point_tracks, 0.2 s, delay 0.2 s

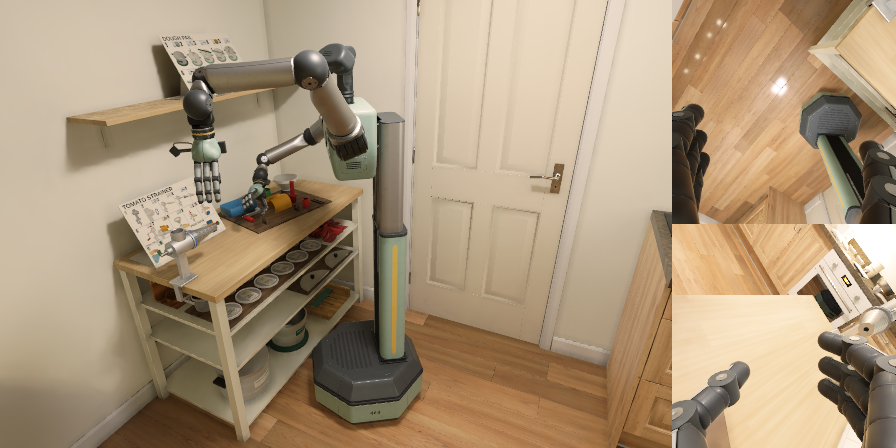R -379 -71 1972, 2 76 -65, -69 -46 -55, 58, tips 0 -39 145, 23 37 147, 0 37 146, -23 37 147. L -351 -103 1200, 5 90 42, -10 -42 90, 126, tips 0 76 145, 23 -74 147, 0 -74 147, -23 -74 147. Base. Camera 886, -5 -91 -42
0: (257.2, 190.0, 2.051)
1: (261.1, 211.9, 1.994)
2: (247.8, 203.9, 1.950)
3: (0.000, -0.039, 0.145)
4: (0.023, 0.037, 0.147)
5: (0.000, 0.037, 0.146)
6: (-0.023, 0.037, 0.147)
10: (204.9, 146.0, 1.149)
11: (216.5, 178.9, 1.266)
12: (207.9, 196.3, 1.134)
13: (0.000, 0.076, 0.145)
14: (0.023, -0.074, 0.147)
15: (0.000, -0.074, 0.147)
16: (-0.023, -0.074, 0.147)
base: (0.000, 0.000, 0.000)

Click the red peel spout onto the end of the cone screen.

0: (266.8, 180.7, 2.100)
1: (274.1, 204.3, 2.086)
2: (265.6, 199.0, 2.019)
4: (0.023, 0.037, 0.146)
6: (-0.023, 0.038, 0.146)
10: (204.8, 146.1, 1.149)
11: (216.5, 179.0, 1.266)
12: (207.9, 196.4, 1.134)
